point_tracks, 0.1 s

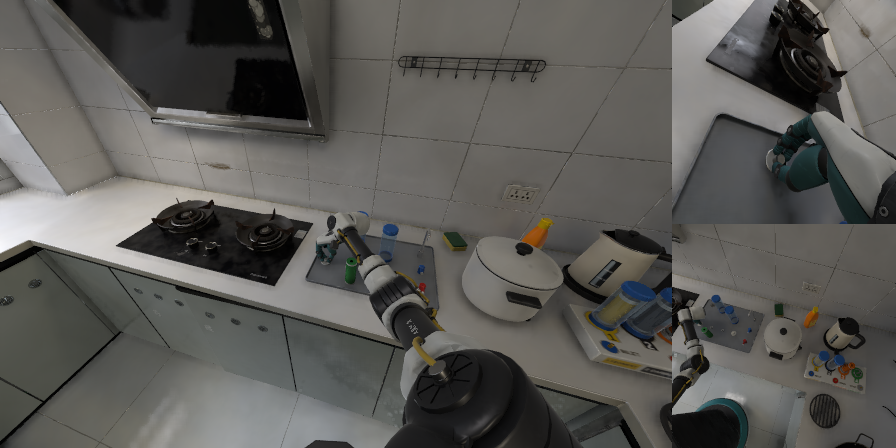R -37 133 905, -2 81 58, -85 -32 41, 7, tips 15 35 124, 24 57 125, 6 57 125, -10 40 63, -21 39 57. Base. Head -45 34. Camera 1465, 2 -81 -58
0: (325.2, 232.8, 0.836)
1: (328.3, 258.9, 0.899)
2: (322.3, 256.2, 0.911)
3: (0.015, 0.035, 0.124)
4: (0.024, 0.057, 0.125)
5: (0.006, 0.057, 0.125)
6: (-0.010, 0.040, 0.063)
7: (-0.021, 0.039, 0.057)
base: (0.000, 0.000, 0.000)
head: (-0.787, 0.591)

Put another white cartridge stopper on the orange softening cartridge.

0: (325.2, 232.8, 0.836)
1: (327.4, 258.5, 0.901)
2: (323.1, 256.6, 0.910)
3: (0.016, 0.044, 0.121)
4: (0.023, 0.052, 0.123)
5: (0.006, 0.051, 0.122)
6: (-0.010, 0.041, 0.061)
7: (-0.020, 0.039, 0.054)
head: (-0.786, 0.592)
